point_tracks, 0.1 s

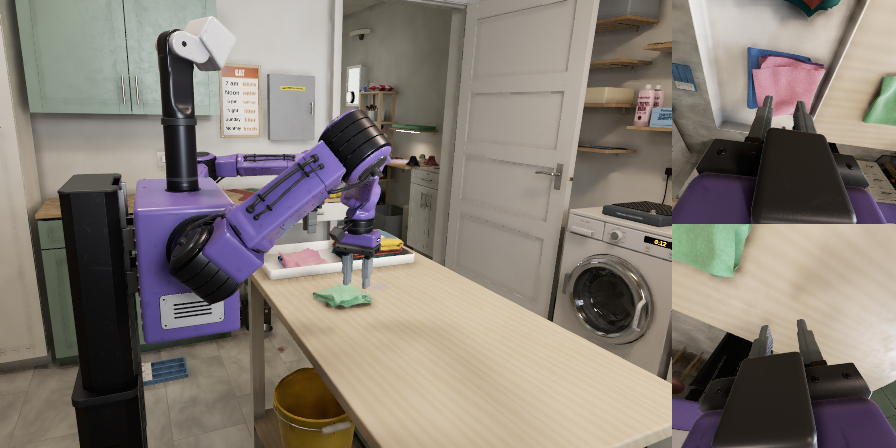R 49 134 1092, -3 97 24, 91 13 -40, 37. L -87 13 1515, -2 97 24, 40 23 -89, 32. Base. Camera 1357, 2 -97 -24
0: (357.8, 230.7, 1.064)
1: (344.7, 277.6, 1.104)
2: (366.9, 281.8, 1.081)
10: (308.9, 191.0, 1.486)
11: (311.3, 229.0, 1.492)
12: (305.8, 225.2, 1.538)
base: (0.000, 0.000, 0.000)

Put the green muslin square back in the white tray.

0: (356.7, 230.3, 1.109)
1: (345.3, 274.6, 1.155)
2: (364.1, 279.8, 1.124)
10: (308.9, 191.1, 1.486)
11: (311.4, 229.0, 1.492)
12: (305.8, 225.2, 1.538)
